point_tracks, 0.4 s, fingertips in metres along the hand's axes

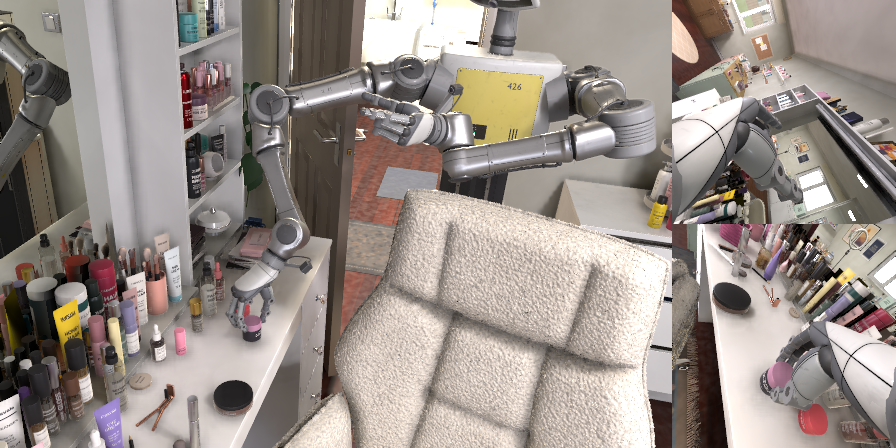R -202 236 1408, -6 89 45, -83 20 -51, 37, tips 14 23 134, 26 74 135, 7 77 135, -11 44 66. L 62 -231 1113, -92 -38 -13, 9 -50 86, 69, tips 9 7 133, 16 -109 135, 7 -47 80, -10 -43 71. Camera 921, 6 -89 -45
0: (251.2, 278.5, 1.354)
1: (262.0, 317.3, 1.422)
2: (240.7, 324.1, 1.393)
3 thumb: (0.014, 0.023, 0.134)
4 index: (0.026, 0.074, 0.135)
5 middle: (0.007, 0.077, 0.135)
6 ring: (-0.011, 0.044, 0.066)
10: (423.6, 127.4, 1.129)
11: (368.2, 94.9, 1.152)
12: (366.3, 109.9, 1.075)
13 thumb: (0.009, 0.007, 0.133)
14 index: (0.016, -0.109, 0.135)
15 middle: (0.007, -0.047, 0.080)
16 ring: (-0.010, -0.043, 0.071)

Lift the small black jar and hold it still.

0: (251.0, 264.7, 1.336)
1: (259.2, 305.5, 1.401)
2: (243.3, 310.4, 1.379)
3 thumb: (0.018, 0.058, 0.122)
4 index: (0.024, 0.057, 0.130)
5 middle: (0.007, 0.059, 0.129)
6 ring: (-0.011, 0.045, 0.062)
10: (423.8, 127.4, 1.128)
11: (368.3, 94.9, 1.152)
12: (366.4, 109.9, 1.075)
15 middle: (0.007, -0.048, 0.079)
